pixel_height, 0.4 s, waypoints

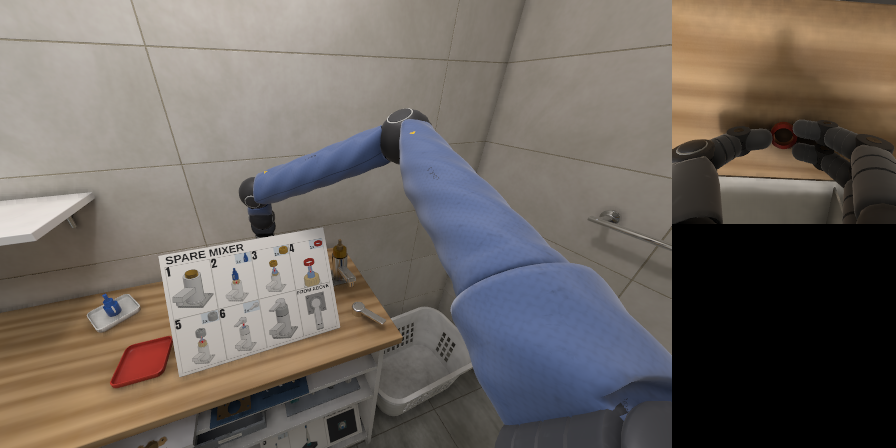R -232 605 676, 0 100 0, 94 0 33, 23, tips 0 -25 159, 15 19 160, -15 21 160. Base. Camera 615, 0 48 88, 100 0 0

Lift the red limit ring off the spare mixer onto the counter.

R272281008500500500497t500501500i500499500m500499500 B500500500
